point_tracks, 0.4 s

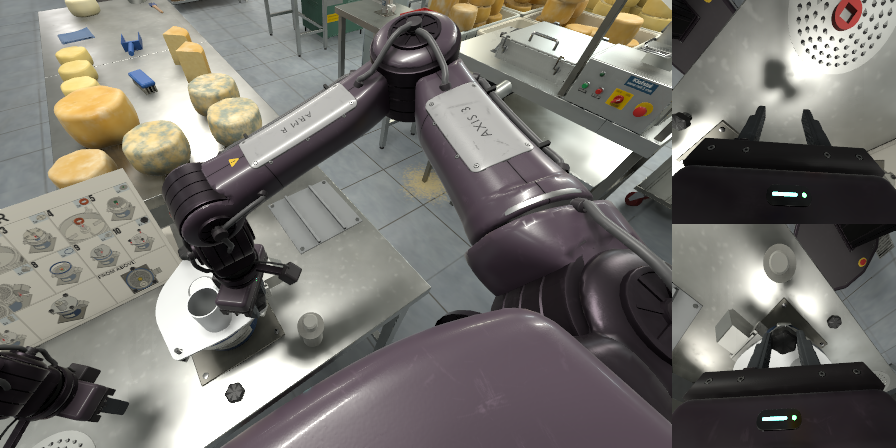R -152 148 554, 0 61 79, -11 79 -61, 35. L -425 332 535, 0 61 79, -98 -14 11, 52. Base. Camera 709, 0 -61 -79
0: (239.2, 270.2, 0.459)
1: (259.3, 287.5, 0.570)
2: (251.5, 314.7, 0.537)
10: (54.6, 393.7, 0.440)
11: (86.9, 399.3, 0.539)
12: (122.1, 407.2, 0.531)
base: (0.000, 0.000, 0.000)

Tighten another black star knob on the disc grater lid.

0: (239.5, 270.4, 0.459)
1: (260.6, 284.9, 0.574)
2: (250.6, 318.1, 0.534)
10: (54.6, 393.9, 0.440)
11: (86.8, 399.4, 0.539)
12: (122.0, 407.4, 0.531)
